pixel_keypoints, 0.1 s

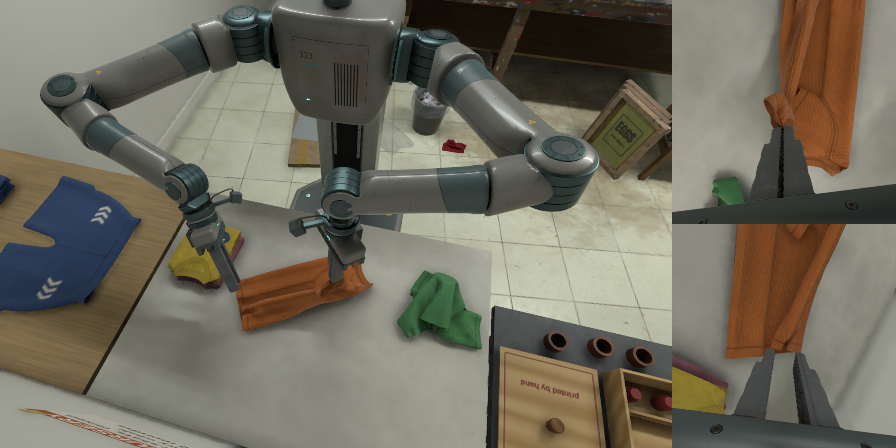R -246 141 845, 27 87 40, 20 36 -91, 24. L -2 115 798, -6 65 76, -45 -70 56, 2. Base. Camera 875, -2 -52 -85

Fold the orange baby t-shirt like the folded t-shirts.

R377522500 L502532489497573491500581496 B500500500
